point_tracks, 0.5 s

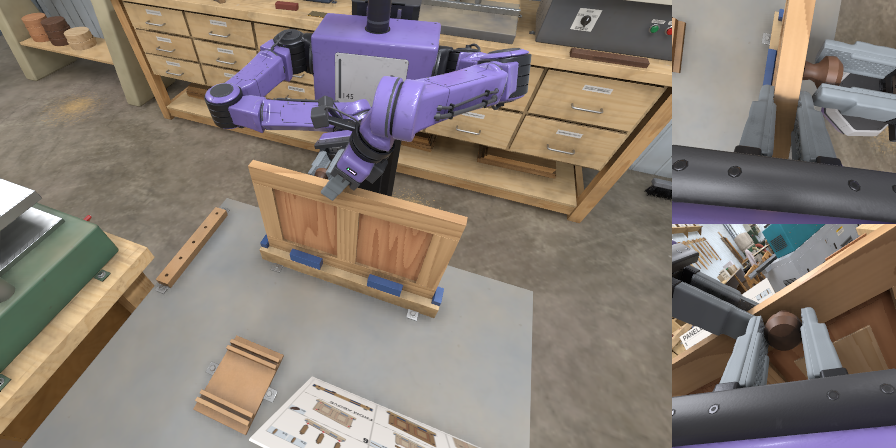R -25 -98 669, -37 72 -59, -86 -2 51, 32. L -6 -70 627, -44 43 79, 36 -72 59, 20. Base. Camera 752, -1 -63 -78
0: (343.3, 139.3, 0.739)
1: (333.5, 173.1, 0.655)
2: (311.4, 174.5, 0.682)
10: (364.7, 147.1, 0.532)
11: (335.9, 179.1, 0.638)
12: (328.1, 193.0, 0.615)
base: (0.000, 0.000, 0.000)

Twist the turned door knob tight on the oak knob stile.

0: (343.3, 138.6, 0.739)
1: (321.6, 169.4, 0.661)
2: (323.7, 177.5, 0.677)
10: (364.6, 147.1, 0.532)
11: (333.9, 182.4, 0.633)
12: (329.9, 189.5, 0.621)
